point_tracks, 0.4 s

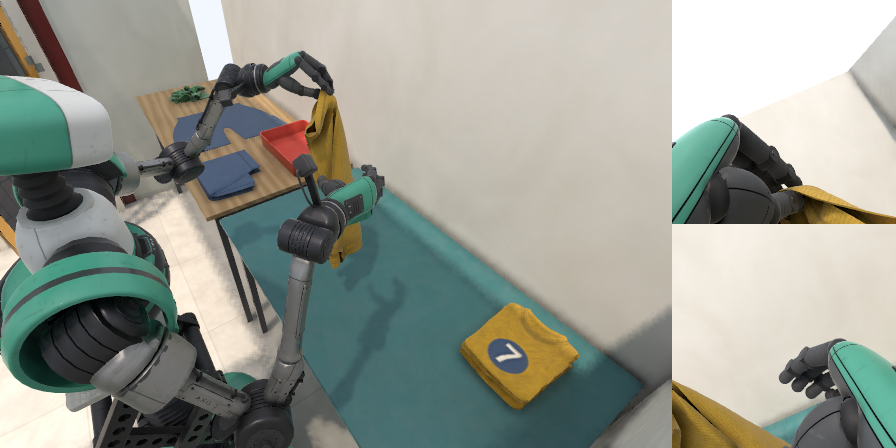R 17 -92 683, -21 -42 88, 97 -20 13, 70, tips 15 5 124, 21 89 126, 4 90 125, -12 90 122, -28 91 108. L -21 -281 758, 86 46 21, -48 61 64, 0, tips 16 -39 125, 22 -53 126, 4 -49 127, -12 -47 122, -27 -49 109. Base. Camera 1717, -2 -75 -66
0: (360.8, 197.1, 0.577)
1: (320.9, 179.3, 0.677)
2: (366.4, 170.5, 0.689)
3: (0.015, 0.005, 0.124)
4: (0.021, 0.089, 0.126)
5: (0.004, 0.090, 0.125)
6: (-0.012, 0.090, 0.122)
7: (-0.028, 0.091, 0.108)
10: (274.4, 59.3, 0.733)
11: (323.2, 94.4, 0.764)
12: (327.5, 86.5, 0.752)
13: (0.016, -0.039, 0.125)
14: (0.022, -0.053, 0.126)
15: (0.004, -0.049, 0.127)
16: (-0.012, -0.047, 0.122)
17: (-0.027, -0.049, 0.109)
base: (0.000, 0.000, 0.000)

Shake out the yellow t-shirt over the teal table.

0: (343.8, 162.2, 0.572)
1: (310.0, 152.1, 0.678)
2: (356.7, 147.0, 0.688)
3: (0.015, 0.004, 0.124)
5: (0.004, 0.089, 0.125)
7: (-0.027, 0.092, 0.108)
10: (272.9, 60.3, 0.722)
11: (323.3, 92.2, 0.769)
12: (327.6, 84.0, 0.758)
13: (0.020, -0.078, 0.105)
14: (0.019, -0.030, 0.115)
15: (0.005, -0.036, 0.120)
